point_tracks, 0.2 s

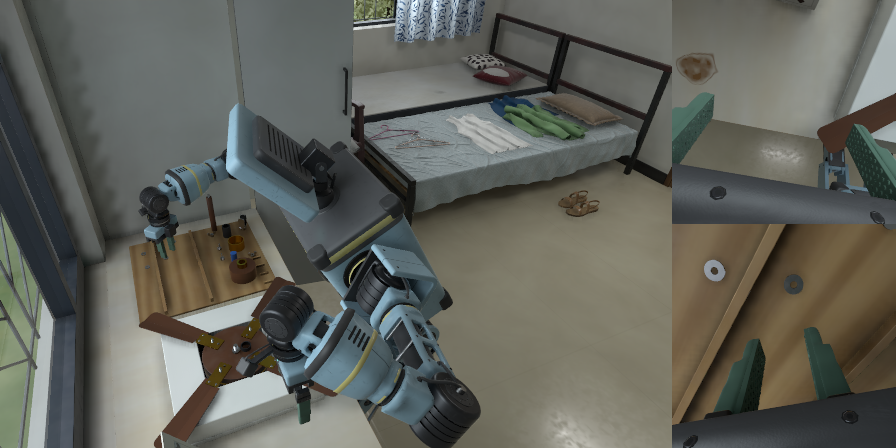R -577 92 1644, 1 81 58, 36 -54 76, 34. L -81 317 910, 0 81 58, -39 -54 75, 110. Base. Camera 1089, 0 -82 -58
0: (159.3, 221.4, 1.574)
1: (161.9, 254.5, 1.623)
2: (171.8, 245.4, 1.664)
10: (289.0, 347.7, 0.840)
11: (282.0, 363.7, 0.958)
12: (304.1, 418.3, 0.861)
base: (0.000, 0.000, 0.000)

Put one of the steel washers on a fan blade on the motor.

0: (155.8, 219.4, 1.599)
1: (158.4, 252.1, 1.648)
2: (168.2, 243.1, 1.689)
10: (288.8, 347.8, 0.840)
11: (281.9, 363.8, 0.958)
12: (304.0, 418.4, 0.861)
